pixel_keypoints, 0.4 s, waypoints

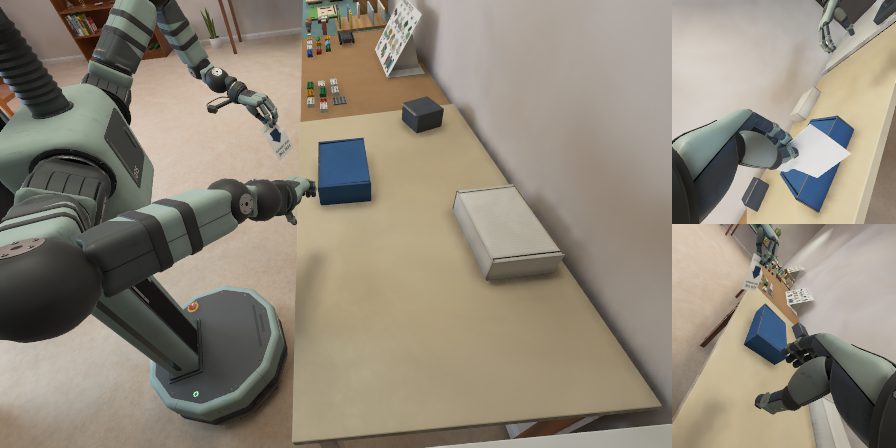R -83 -38 725, 16 49 86, 26 -86 44, 62, tips 13 3 104, 18 79 105, 3 77 105, -10 78 102. L -199 -303 977, 51 73 46, -72 8 69, 0, tips 13 -35 104, 18 -44 105, 4 -45 105, -10 -42 102. Base. Camera 1462, -9 -69 -72

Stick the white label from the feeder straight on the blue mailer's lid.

R470394622476462601484436592t500510500i500486500m500489500r500489500 L427310501457357492461351492t501491497i499505497m500503499r500500500 B500500500
